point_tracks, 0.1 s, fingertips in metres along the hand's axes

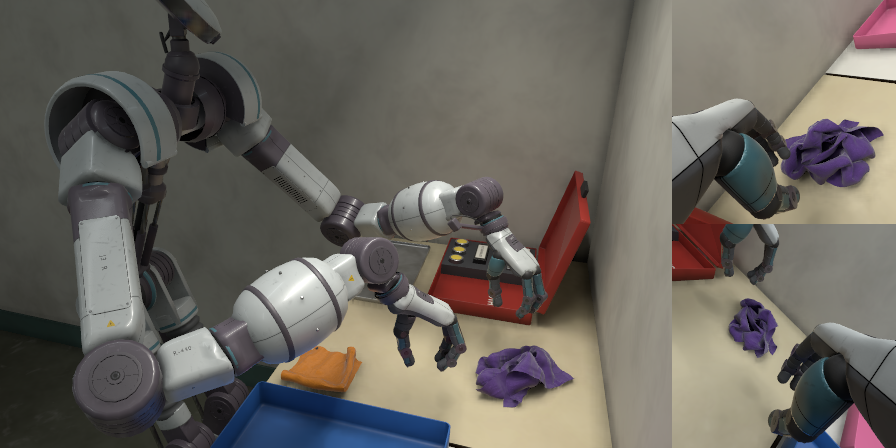R 173 258 1119, 0 92 38, 100 -1 2, 39, tips 21 28 153, 30 88 155, 6 88 154. L 393 181 1303, 0 93 38, -72 -26 65, 39, tips 21 -28 153, 30 -88 154, 6 -88 154. Base. Camera 802, 0 -92 -38
0: (427.9, 302.3, 1.073)
1: (409.1, 356.4, 1.119)
2: (439.6, 356.0, 1.119)
3 thumb: (0.021, 0.028, 0.153)
4 index: (0.030, 0.088, 0.155)
5 middle: (0.006, 0.088, 0.154)
10: (515.5, 255.2, 1.257)
11: (497.5, 298.7, 1.322)
12: (521.5, 308.0, 1.283)
13 thumb: (0.021, -0.028, 0.153)
14 index: (0.030, -0.088, 0.154)
15 middle: (0.006, -0.088, 0.154)
base: (0.000, 0.000, 0.000)

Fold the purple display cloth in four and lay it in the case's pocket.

0: (435.9, 301.8, 1.074)
1: (419.1, 355.8, 1.120)
2: (445.0, 355.6, 1.120)
3 thumb: (0.021, 0.033, 0.153)
4 index: (0.030, 0.083, 0.155)
5 middle: (0.006, 0.083, 0.154)
10: (519.8, 256.1, 1.253)
11: (503.5, 300.2, 1.315)
12: (523.6, 308.5, 1.281)
13 thumb: (0.021, -0.033, 0.153)
14 index: (0.030, -0.083, 0.154)
15 middle: (0.006, -0.084, 0.154)
